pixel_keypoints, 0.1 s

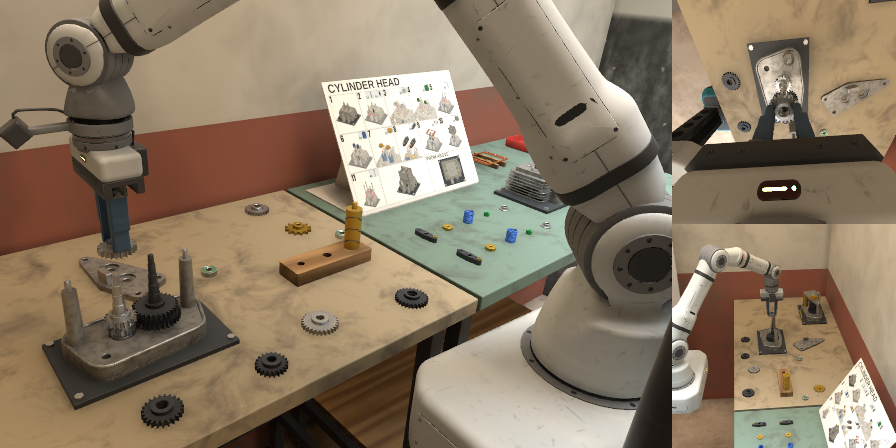R -275 16 695, -5 90 42, -63 -36 69, 26. Base. Camera 496, 6 -90 -42

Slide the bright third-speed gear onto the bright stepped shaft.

R264396502281542507272525497 B500500500
